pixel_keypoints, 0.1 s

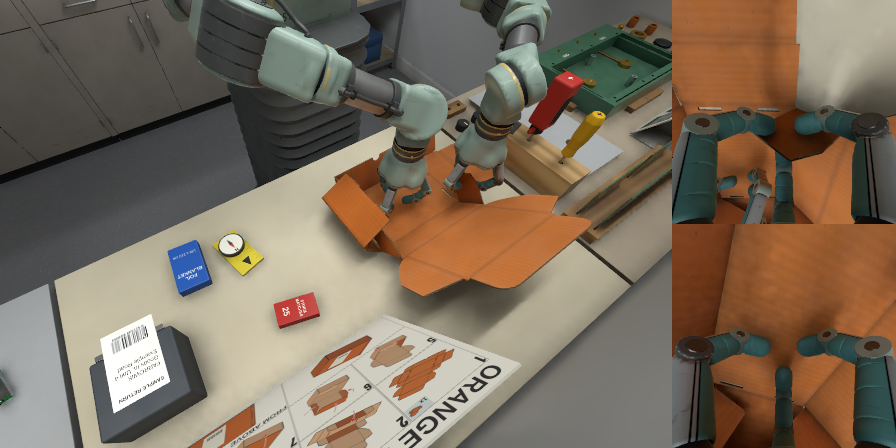R 130 -49 703, -1 55 84, 47 74 -48, 30, tips 0 -23 132, 20 11 133, -20 11 133. L 275 -87 691, -1 54 84, 91 35 -22, 21, tips 0 20 132, 15 -9 132, -16 -9 132. Base. Camera 578, 1 -55 -84

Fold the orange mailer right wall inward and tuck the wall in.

R564423537548464533561489530t500500501i501500500m500500500 L646377500631443501616435499t500497499i496502498m504502498 B500500500
